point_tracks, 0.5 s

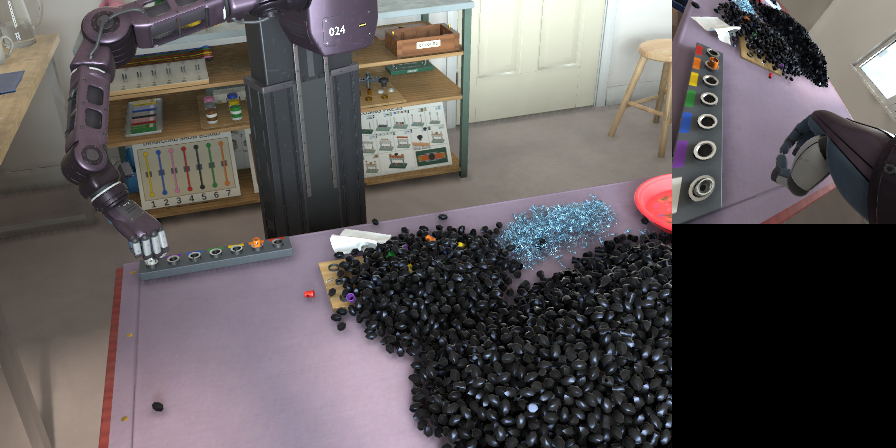R -324 63 1271, 7 87 49, 86 19 -46, 0, tips 14 30 90, 16 46 92, 5 37 60, -8 34 54, -18 33 48. Base. Camera 733, -7 -87 -49
0: (137.6, 198.3, 1.212)
1: (146.9, 257.4, 1.275)
2: (155.4, 259.9, 1.266)
3: (0.014, 0.030, 0.090)
4: (0.016, 0.046, 0.092)
5: (0.005, 0.037, 0.060)
6: (-0.008, 0.034, 0.054)
7: (-0.018, 0.033, 0.048)
base: (0.000, 0.000, 0.000)

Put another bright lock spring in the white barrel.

0: (134.0, 186.9, 1.276)
1: (142.9, 243.7, 1.339)
2: (151.2, 245.8, 1.330)
3: (0.015, 0.031, 0.090)
4: (0.016, 0.045, 0.092)
6: (-0.008, 0.034, 0.053)
